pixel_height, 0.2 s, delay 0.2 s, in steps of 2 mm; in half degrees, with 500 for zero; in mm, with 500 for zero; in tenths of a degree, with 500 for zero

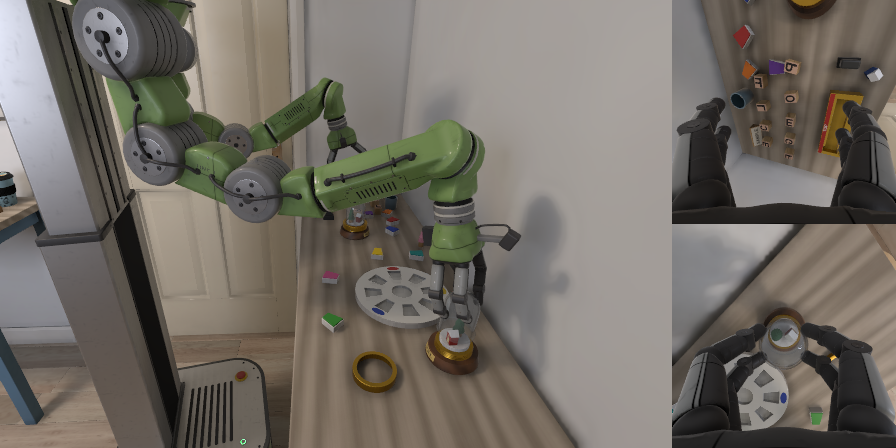R 215 358 456, 19 97 -15, -61 0 -79, 38, tips 19 -27 146, 18 27 146, -18 28 146, -18 -29 146. L 55 321 1096, 30 95 8, -95 30 -4, 126, tips 18 74 147, 18 -74 147, -18 -74 147, -18 74 147. Base. Camera 1321, 1 43 90, 100 -2 0

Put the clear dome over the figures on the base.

R459312473500500500485t500509497i501486497m501486496r501515496 L350170500 B500500500
